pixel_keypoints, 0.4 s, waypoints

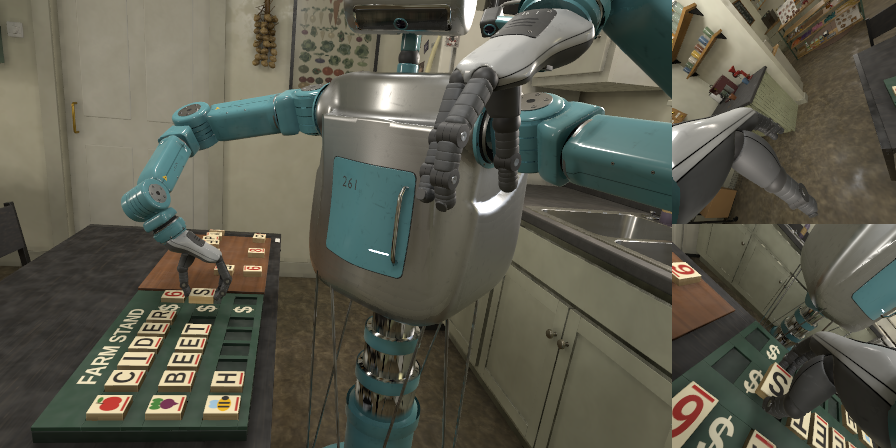R -283 143 911, -8 96 27, 99 5 13, 46, tips 15 16 124, 21 77 125, 4 77 126. L 113 -33 347, -9 96 27, 73 -12 68, 96, tips 15 12 123, 21 -106 124, 4 -106 125. Base. Camera 1234, 9 -96 -27

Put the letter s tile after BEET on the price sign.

R366540472354622473379622470t500510499i500495500m500496499 L666199501 B500500500
